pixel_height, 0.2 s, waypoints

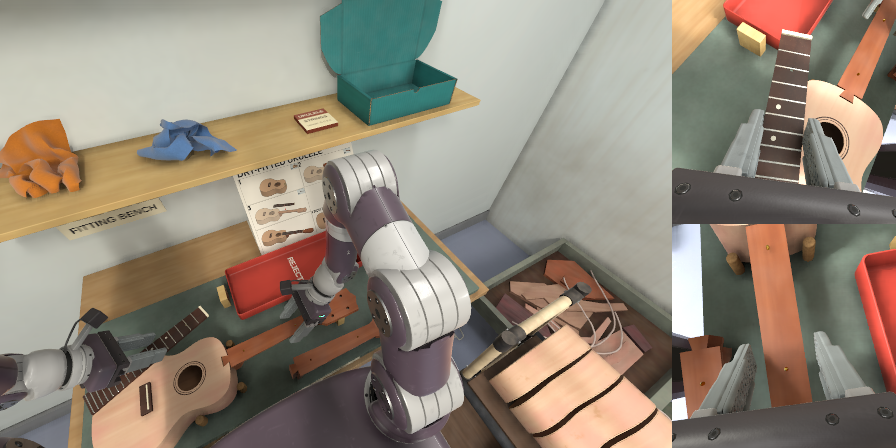R -112 700 296, -55 79 -28, -46 -1 89, 58. L -391 626 217, 42 76 49, 76 0 -65, 40. Base. Camera 800, 0 74 68, 100 0 0

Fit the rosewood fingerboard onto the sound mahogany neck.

R290323115500500500504 L152346174500500500461 B500500500
